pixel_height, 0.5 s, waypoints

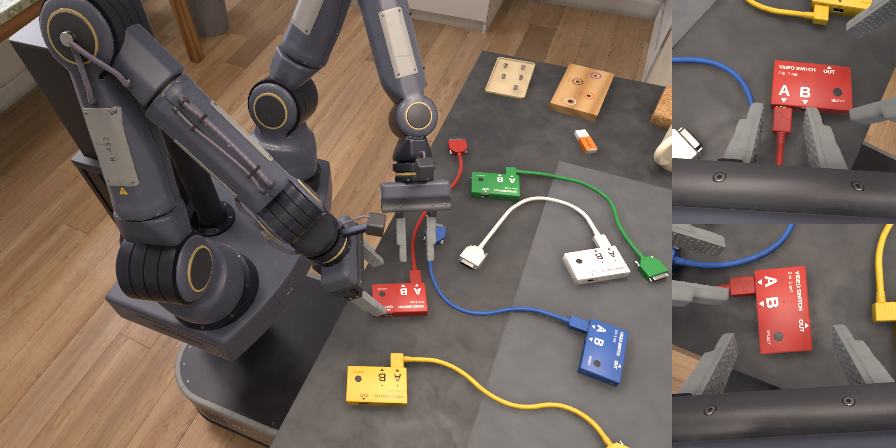R 10 703 423, 50 87 -1, -1 0 -100, 81. L 81 705 480, -1 70 -71, -100 0 1, 34. Camera 767, -6 79 61, 100 8 0

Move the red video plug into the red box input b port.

R379297019499499500485 L414272018500500499493
